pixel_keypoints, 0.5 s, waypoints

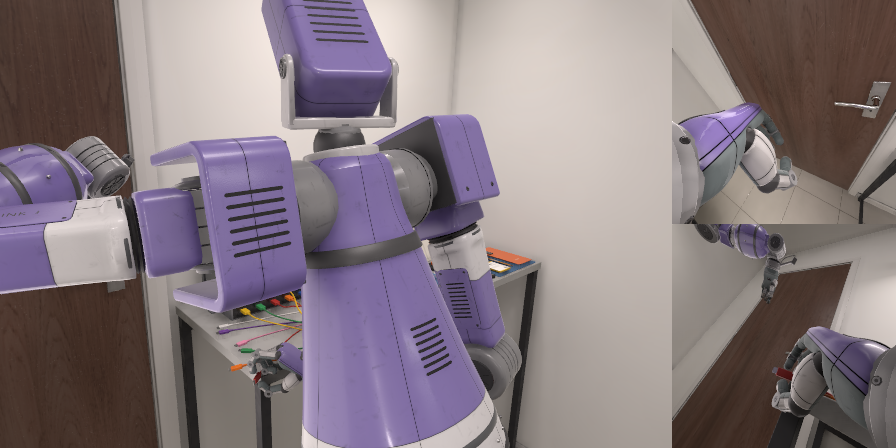R -169 316 1011, -90 40 15, -43 -89 -16, 9, tips 18 30 107, 18 64 108, 7 43 74, -10 40 66. L -441 66 842, 2 81 58, 100 3 -8, 12, tips 18 -28 106, 18 -66 108, 6 -44 74, -10 -40 66. Base. Camera 1428, 1 -96 -27

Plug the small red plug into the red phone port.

R473714508417735499414719499t500500500i500499500m500500500r500500500 L216469500251557500232556500t500500501i500500499m500500500r500500500 B500500500
